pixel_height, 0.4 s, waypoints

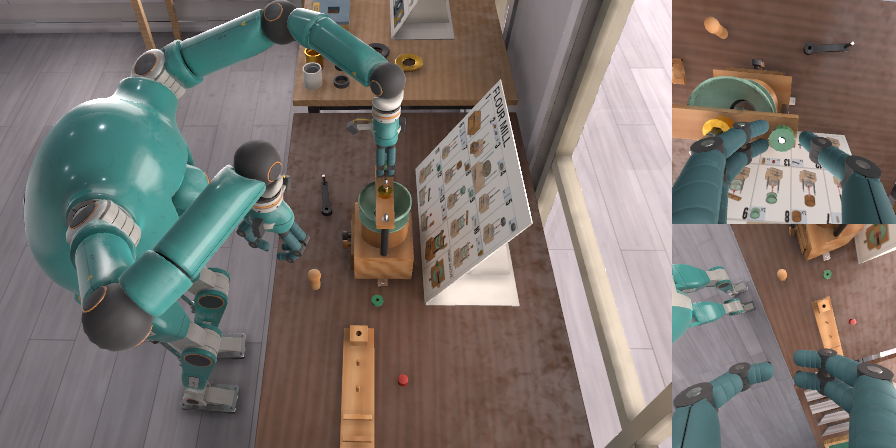R -143 875 627, 0 100 0, 95 0 -33, 19, tips 0 -19 129, 12 17 131, -12 17 130. L 77 980 944, 0 100 -1, 0 1 100, 33, tips 0 25 145, 12 -25 147, -12 -24 147. Base. Camera 1221, -3 79 62, 100 3 0

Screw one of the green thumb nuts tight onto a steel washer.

R274250345501500500500t500500500i500500500m500500500 L383163242500479501486t500492500i500507500m500504500 B501500500
